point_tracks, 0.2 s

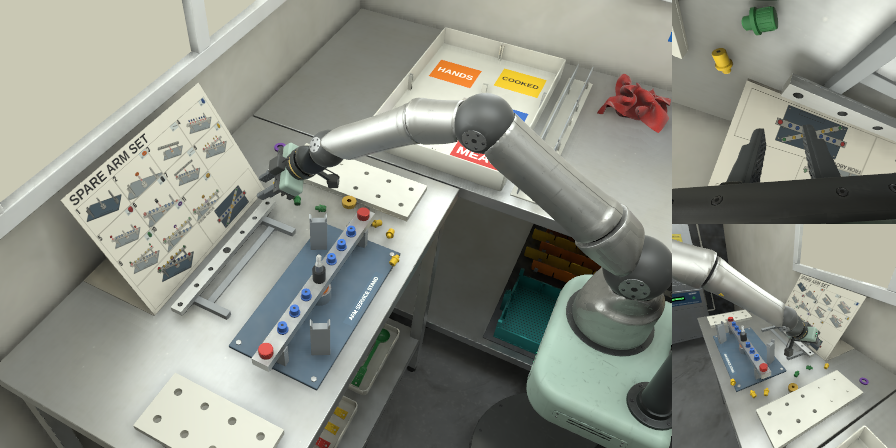R -164 -86 1475, -66 31 68, -6 89 -46, 36. Camera 1089, 0 -68 -73
0: (295.9, 166.1, 1.394)
1: (264.5, 175.1, 1.488)
2: (261.9, 196.1, 1.463)

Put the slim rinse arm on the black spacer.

0: (284.5, 167.8, 1.368)
1: (252.5, 184.7, 1.457)
2: (257.2, 206.3, 1.435)
